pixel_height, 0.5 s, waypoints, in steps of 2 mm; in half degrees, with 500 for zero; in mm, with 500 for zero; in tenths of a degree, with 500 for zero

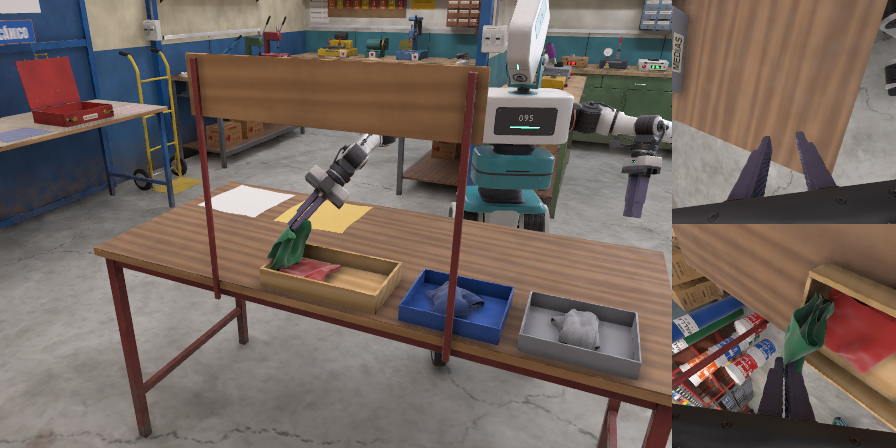R -119 572 1350, -67 64 -39, 75 57 -35, 4. L 877 582 1453, -14 94 -31, 5 32 95, 37. Base. Camera 1523, 0 39 92, 100 0 0

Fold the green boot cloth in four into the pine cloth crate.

R303234462500501497502 L631212471 B500500500
